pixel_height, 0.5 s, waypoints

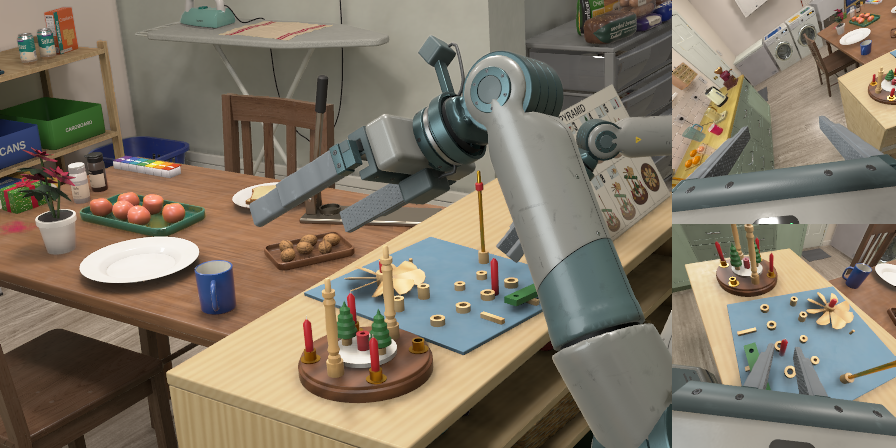R 254 784 1917, -68 71 -19, -27 0 96, 36. L -59 385 1078, -76 52 40, 61 36 70, 128. Base. Camera 876, -3 35 94, 100 9 0

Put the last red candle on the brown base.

R490272053500501500500 L310214491500500500500 B500500500
